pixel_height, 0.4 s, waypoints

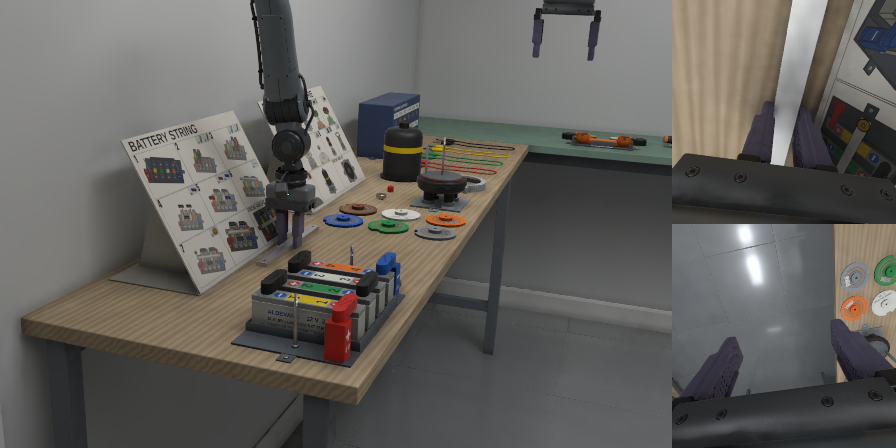R 456 94 1559, 0 100 0, -94 0 34, 94. L -82 502 1555, 0 100 0, -94 0 34, 23. Base. Camera 516, 1 29 96, 100 -3 0

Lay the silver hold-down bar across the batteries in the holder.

R562052422 L290218064500500500477 B500500500
